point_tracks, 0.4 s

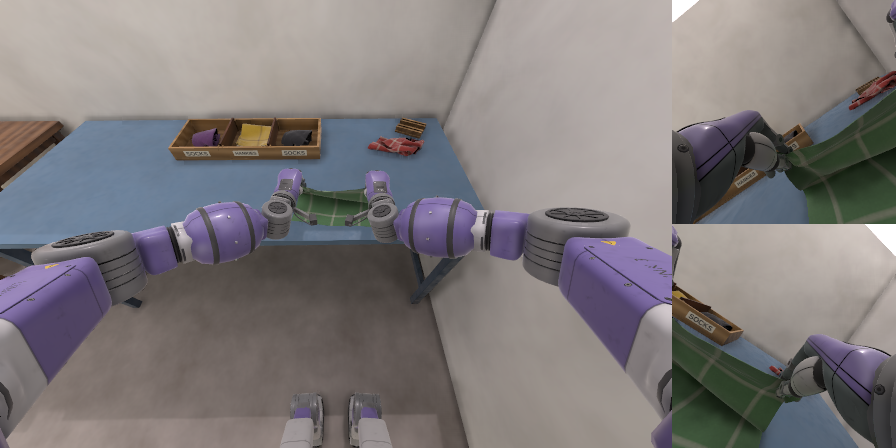R 104 -110 699, 2 -2 100, 3 -100 -2, 0, tips 13 43 125, 21 51 126, 3 49 127, -12 47 122. L -114 -117 705, 2 -2 100, -3 100 2, 0, tips 15 -47 124, 28 -50 126, 3 -49 125, -13 -47 122. Base. Head 0 54. Camera 601, 0 -59 -81
0: (374.2, 181.1, 0.579)
1: (368.1, 190.9, 0.699)
2: (368.3, 184.5, 0.699)
3: (0.013, 0.043, 0.125)
4: (0.021, 0.051, 0.126)
5: (0.003, 0.049, 0.127)
6: (-0.012, 0.047, 0.122)
10: (290.2, 179.0, 0.585)
11: (298.6, 189.0, 0.705)
12: (298.7, 182.6, 0.705)
13: (0.015, -0.047, 0.124)
14: (0.028, -0.050, 0.126)
15: (0.003, -0.049, 0.125)
16: (-0.013, -0.047, 0.122)
base: (0.000, 0.000, 0.000)
head: (-0.001, 0.943)

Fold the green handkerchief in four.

0: (369.9, 200.1, 0.593)
1: (365.5, 204.1, 0.714)
2: (365.9, 197.8, 0.712)
3: (0.017, 0.067, 0.116)
4: (0.020, 0.036, 0.119)
5: (0.005, 0.040, 0.122)
6: (-0.012, 0.048, 0.122)
10: (288.7, 196.1, 0.603)
11: (297.8, 200.7, 0.723)
12: (298.0, 194.4, 0.722)
13: (0.018, -0.068, 0.115)
14: (0.020, -0.036, 0.120)
15: (0.004, -0.042, 0.122)
head: (-0.002, 0.942)
